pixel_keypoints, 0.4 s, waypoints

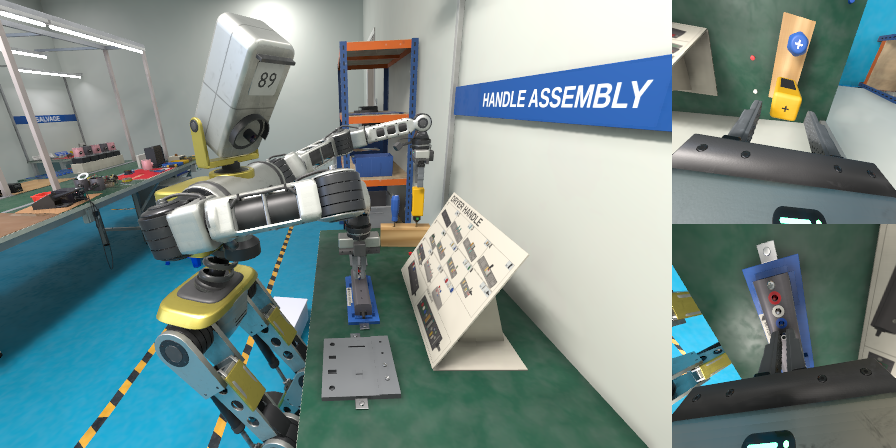R 67 143 903, 4 93 35, 100 -4 -1, 8. L 306 -156 1162, 4 94 34, 12 -35 93, 60. Base. Camera 524, -4 -94 -35

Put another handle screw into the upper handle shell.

R521516501518574501526573501 L583386500580432500583439500 B500500500
